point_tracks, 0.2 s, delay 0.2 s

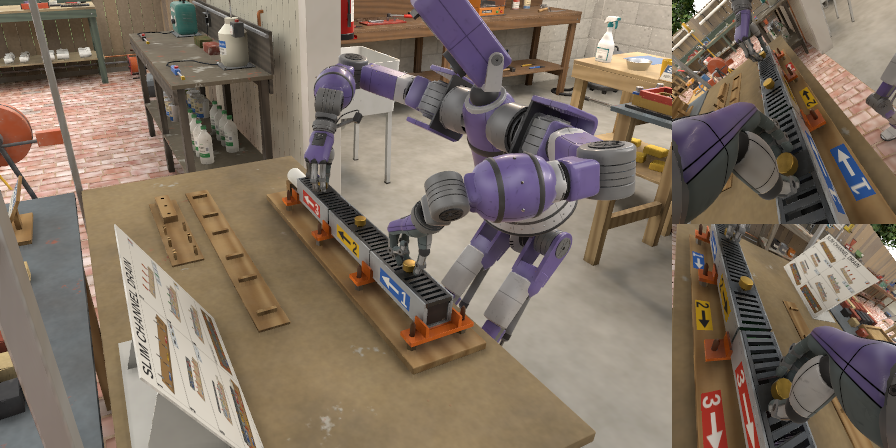R -34 -106 1462, 1 88 48, -30 46 -84, 31, tips 15 24 124, 24 69 125, 6 69 125, -10 41 63. L 151 81 1110, 1 88 47, 51 40 -76, 32, tips 14 -23 124, 24 -70 126, 7 -70 125, -10 -41 61. Base. Camera 728, 0 -88 -47
0: (321.4, 140.8, 1.405)
1: (325.2, 179.6, 1.483)
2: (319.1, 187.1, 1.441)
3: (0.015, 0.024, 0.124)
4: (0.024, 0.069, 0.125)
5: (0.006, 0.069, 0.125)
6: (-0.010, 0.041, 0.063)
10: (412.4, 209.9, 1.054)
11: (417.2, 268.6, 1.090)
12: (401.4, 257.0, 1.129)
13: (0.014, -0.023, 0.124)
14: (0.024, -0.070, 0.126)
15: (0.007, -0.070, 0.125)
16: (-0.010, -0.041, 0.061)
base: (0.000, 0.000, 0.000)

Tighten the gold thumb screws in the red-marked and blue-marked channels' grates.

0: (321.3, 140.2, 1.405)
1: (318.8, 179.2, 1.483)
2: (324.9, 186.6, 1.441)
4: (0.024, 0.070, 0.125)
5: (0.007, 0.069, 0.125)
6: (-0.010, 0.041, 0.066)
10: (412.4, 210.1, 1.053)
11: (421.7, 264.9, 1.102)
12: (396.8, 260.8, 1.117)
13: (0.015, -0.024, 0.124)
14: (0.023, -0.070, 0.126)
15: (0.007, -0.070, 0.126)
16: (-0.010, -0.041, 0.065)
